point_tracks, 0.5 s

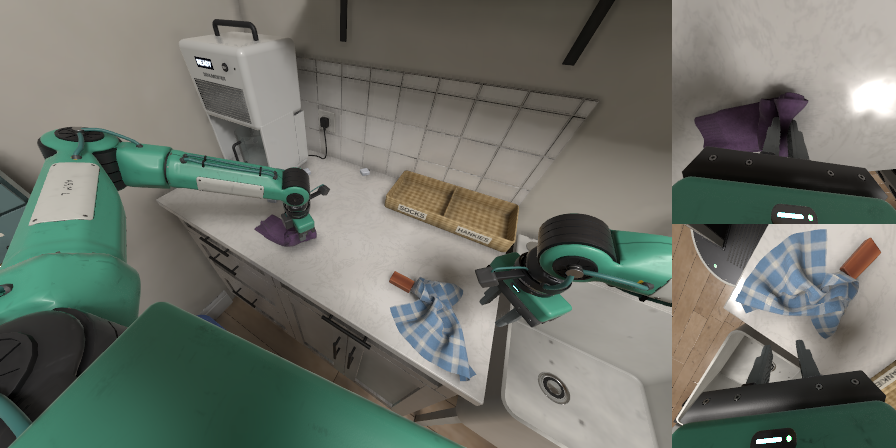R 320 174 461, 0 69 73, -27 -70 66, 35. L -110 34 715, -6 59 81, 50 72 -49, 11. Base. Head 22 46. Camera 576, 0 -69 -72
0: (531.1, 279.0, 0.374)
1: (504.2, 322.7, 0.443)
2: (484.3, 296.8, 0.479)
10: (296.9, 209.5, 0.618)
11: (302.1, 237.5, 0.707)
12: (297.9, 230.2, 0.722)
base: (0.000, 0.000, 0.000)
head: (0.384, 0.803)

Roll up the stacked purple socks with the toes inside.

0: (530.9, 279.1, 0.373)
1: (503.9, 322.9, 0.442)
2: (484.1, 296.9, 0.478)
10: (267.8, 188.3, 0.648)
11: (289.5, 222.3, 0.700)
12: (284.5, 221.4, 0.717)
head: (0.382, 0.803)
